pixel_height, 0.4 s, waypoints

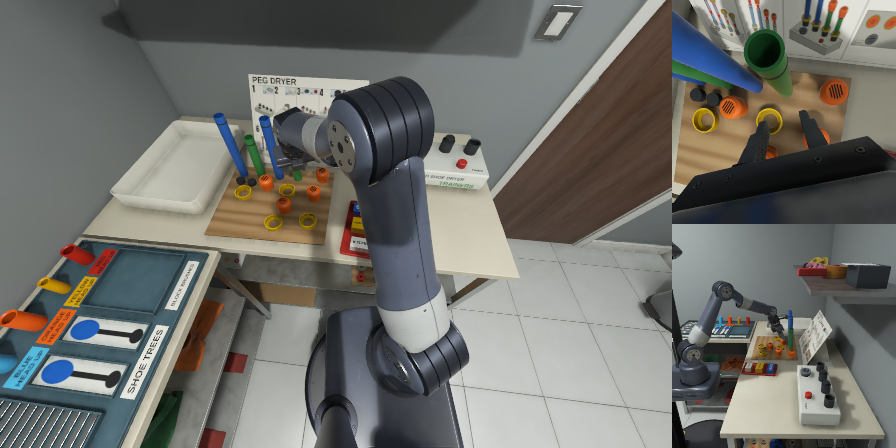R -131 525 572, -13 92 38, 95 0 32, 45. Base. Head 0 56. Camera 643, 0 83 56, 100 0 0

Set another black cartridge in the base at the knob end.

R251171100501480501500 B500500500
